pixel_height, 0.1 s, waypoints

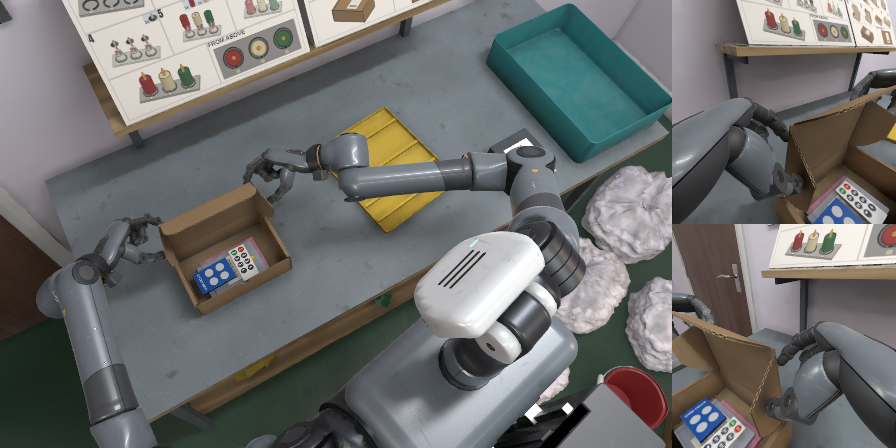R -136 1009 582, -54 73 -41, -74 -19 64, 28, tips 16 16 124, 26 77 125, 6 44 75, -13 40 66. L -340 1007 457, 61 74 28, 21 20 -96, 28, tips 16 -16 124, 26 -77 125, 6 -44 75, -13 -40 67. Base. Camera 1189, 2 90 44, 100 -3 0

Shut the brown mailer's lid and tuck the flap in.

R256195176502500502500t500500500i500500500m500500499r500500500 L165241177503500501501t501500499i501501500m500500500r500500500 B500500500
